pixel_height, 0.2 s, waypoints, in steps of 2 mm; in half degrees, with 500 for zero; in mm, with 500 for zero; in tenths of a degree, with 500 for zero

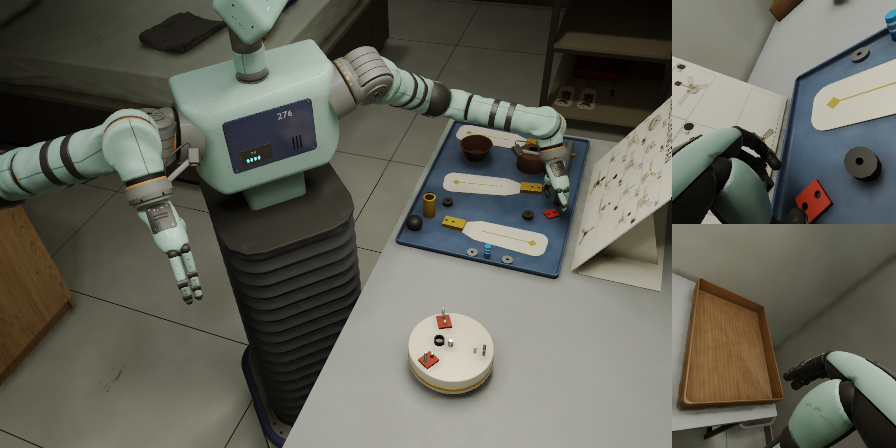R -281 656 637, 0 100 0, 37 0 -93, 81, tips 13 -10 103, 18 89 104, 3 90 105. L 446 1095 1215, 0 100 -1, -29 0 96, 27, tips 13 -12 91, 13 -66 92, 5 -37 62. Base. Camera 1938, -6 67 74, 100 10 0

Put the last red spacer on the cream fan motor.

R186271641500500500500 L553204419501500499499t500500500i501500500m500500500 B500500500
